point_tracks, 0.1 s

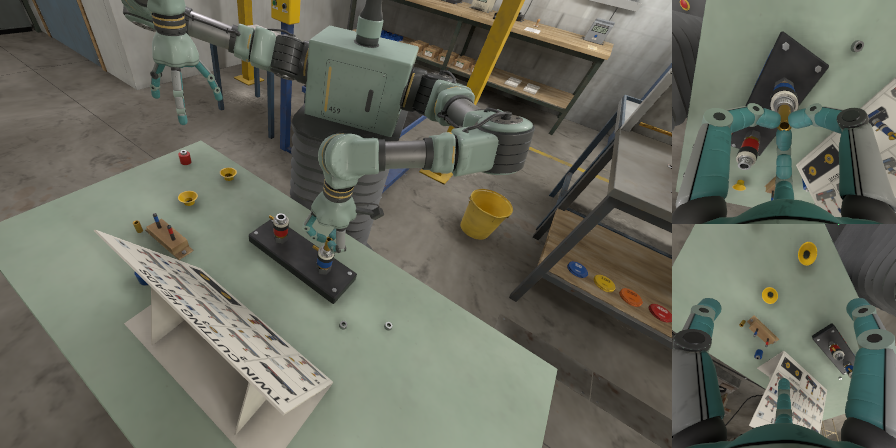R -358 -292 748, -14 69 71, 95 30 -11, 142, tips 0 -82 147, 71 41 147, -71 41 147. L -18 42 731, -14 69 71, 40 69 -60, 11, tips 0 14 131, 12 -6 132, -11 -6 132. Base. Camera 685, 13 -69 -71
0: (173.7, 45.8, 0.664)
1: (155.1, 92.1, 0.757)
2: (215.8, 109.5, 0.739)
3: (0.000, -0.082, 0.147)
4: (0.071, 0.041, 0.147)
5: (-0.071, 0.041, 0.147)
10: (334.3, 203.3, 0.646)
11: (329.9, 246.0, 0.722)
12: (324.8, 236.5, 0.741)
13: (0.000, 0.014, 0.131)
14: (0.012, -0.006, 0.132)
15: (-0.011, -0.006, 0.132)
base: (0.000, 0.000, 0.000)

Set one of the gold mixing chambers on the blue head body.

0: (173.7, 45.7, 0.664)
1: (155.2, 92.0, 0.758)
2: (215.8, 109.5, 0.740)
10: (334.1, 204.5, 0.648)
11: (328.8, 245.2, 0.727)
12: (325.5, 239.0, 0.739)
13: (0.000, 0.009, 0.128)
14: (0.003, -0.002, 0.126)
15: (-0.003, -0.002, 0.126)
